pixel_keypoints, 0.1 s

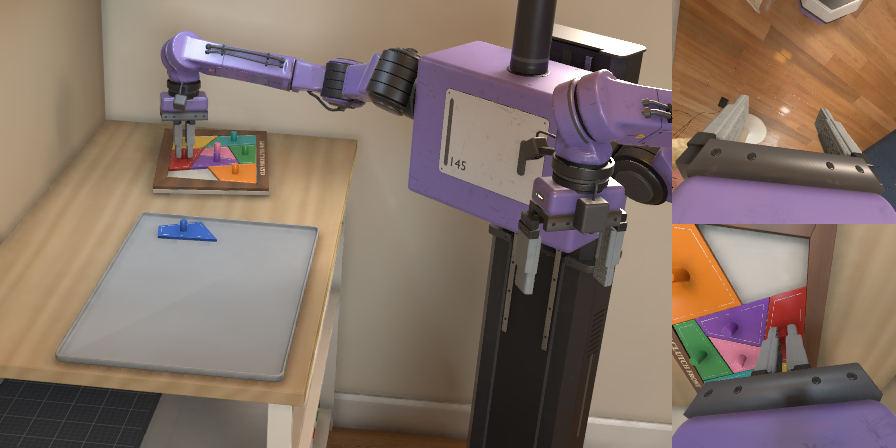R -320 -155 2304, -5 92 39, -97 4 -23, 13. L 272 62 1305, -5 91 42, 96 -7 28, 94. Camera 1685, 5 -91 -42

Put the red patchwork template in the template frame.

R348309500360390501335392499 L741438500
